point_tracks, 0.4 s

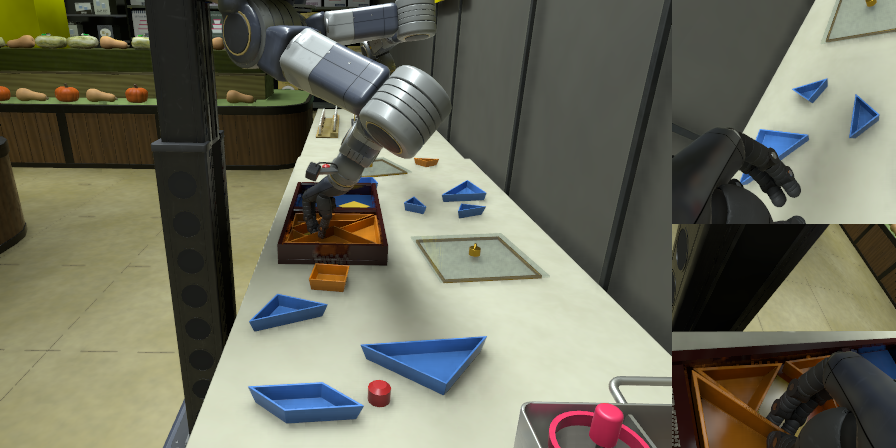R -37 18 1067, 1 94 35, -69 -25 68, 0, tips 15 40 123, 23 52 125, 6 52 125, -10 43 56, -22 42 50. L 179 -287 1424, -8 91 41, -81 -30 51, 14, tips 15 -32 125, 24 -61 126, 6 -62 125, -10 -40 66, -22 -39 60. Base. Camera 445, 1 -93 -36
0: (316.8, 178.7, 1.025)
1: (321.1, 232.4, 1.060)
2: (315.1, 230.1, 1.074)
3: (0.015, 0.040, 0.123)
4: (0.023, 0.052, 0.125)
5: (0.006, 0.052, 0.125)
6: (-0.010, 0.043, 0.056)
7: (-0.022, 0.042, 0.050)
10: (401.3, 84.0, 1.375)
11: (390.7, 124.6, 1.432)
12: (400.8, 126.9, 1.415)
13: (0.015, -0.032, 0.125)
14: (0.024, -0.061, 0.126)
15: (0.006, -0.062, 0.125)
16: (-0.010, -0.040, 0.066)
17: (-0.022, -0.039, 0.060)
base: (0.000, 0.000, 0.000)

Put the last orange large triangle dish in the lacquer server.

0: (316.7, 182.2, 1.027)
1: (321.2, 235.8, 1.062)
2: (315.1, 233.3, 1.076)
3: (0.020, 0.077, 0.102)
4: (0.019, 0.033, 0.115)
5: (0.005, 0.033, 0.113)
6: (-0.011, 0.042, 0.056)
7: (-0.021, 0.042, 0.050)
10: (401.3, 84.0, 1.374)
11: (390.7, 124.6, 1.432)
12: (400.7, 126.9, 1.415)
14: (0.024, -0.062, 0.125)
15: (0.006, -0.061, 0.125)
16: (-0.010, -0.040, 0.065)
17: (-0.021, -0.039, 0.060)
